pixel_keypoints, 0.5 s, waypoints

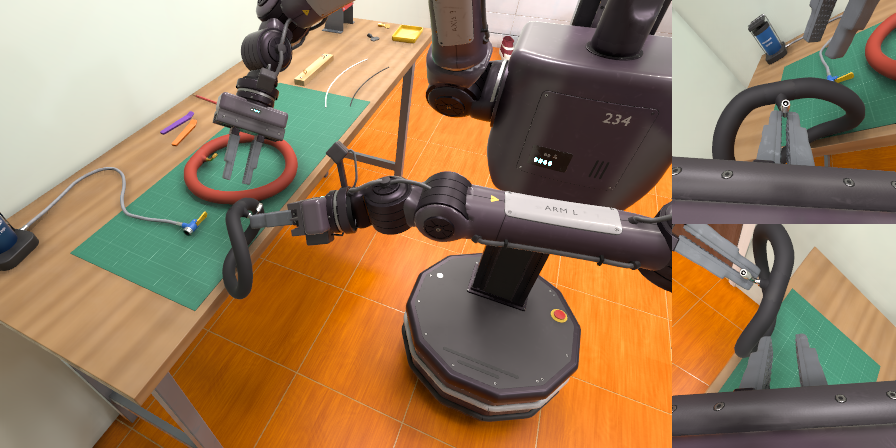R -165 -82 677, -24 97 4, -88 -20 -43, 22. L -119 -5 638, -95 10 29, 28 -14 95, 5. Camera 564, -3 -70 -71

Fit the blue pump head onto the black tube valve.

R354330470373431543351439530 L492479502417506461413499468
